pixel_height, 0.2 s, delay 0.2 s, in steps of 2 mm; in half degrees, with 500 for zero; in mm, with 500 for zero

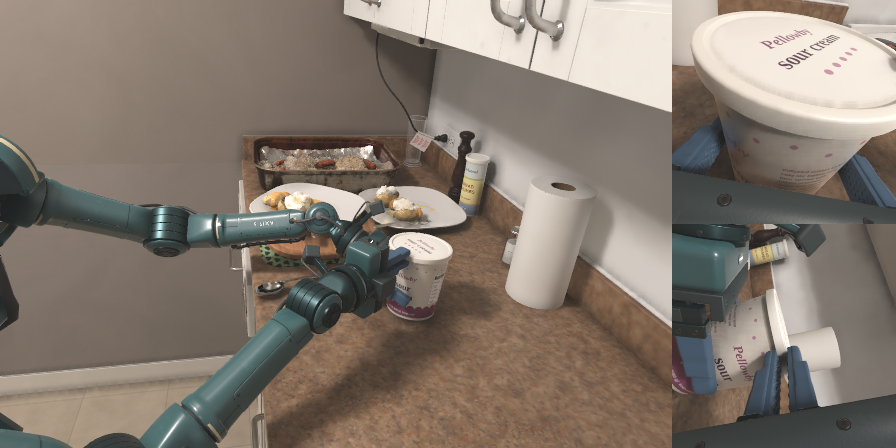R 130 401 706, 67 3 75, 2 -100 3, 9. L 167 483 751, 81 37 -45, -48 -1 -88, 93. Camera 1447, 2 44 90, 100 -5 0

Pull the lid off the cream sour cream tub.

R398243538503500498497 L411286480501499501493
